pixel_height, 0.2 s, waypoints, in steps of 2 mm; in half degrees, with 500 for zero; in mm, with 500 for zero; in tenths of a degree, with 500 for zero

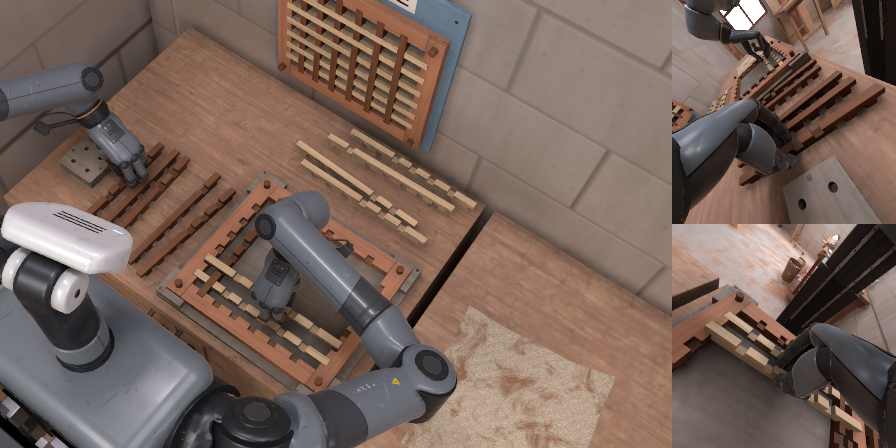R -6 1350 572, 7 100 6, -55 9 -83, 7, tips 17 35 123, 25 58 125, 6 59 124, -14 42 56. L -334 1370 860, 5 100 -3, -81 6 58, 18, tips 16 -29 124, 25 -64 125, 6 -63 125, -13 -40 66. Base. Camera 2264, 6 87 49, 100 -7 0

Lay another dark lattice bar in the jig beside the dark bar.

R280311456500500500493t507536482i498477489m500485492r500500501 L125175447500500500500t500500500m500498499r500500500 B500500500
